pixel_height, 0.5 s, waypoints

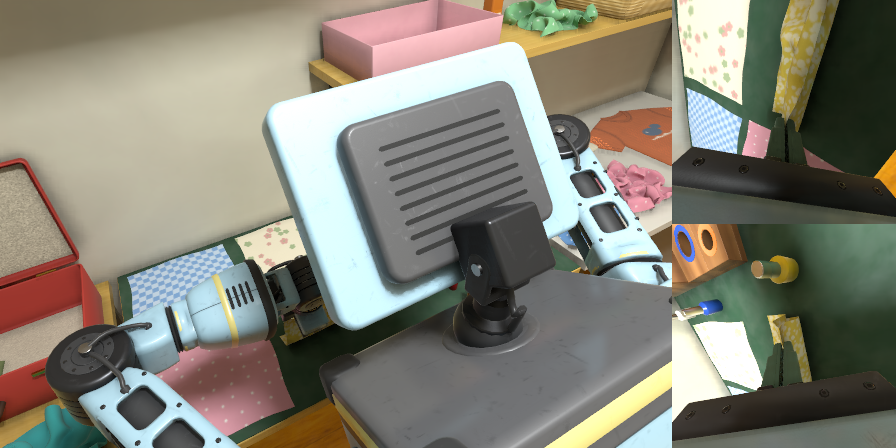R 42 685 646, -21 89 41, 40 46 -79, 2. L -121 683 562, -21 89 41, 40 46 -79, 2. Base. Camera 762, -4 63 78, 100 7 0

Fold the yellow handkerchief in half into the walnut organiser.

R384301044507500503498 L307337046507500503498
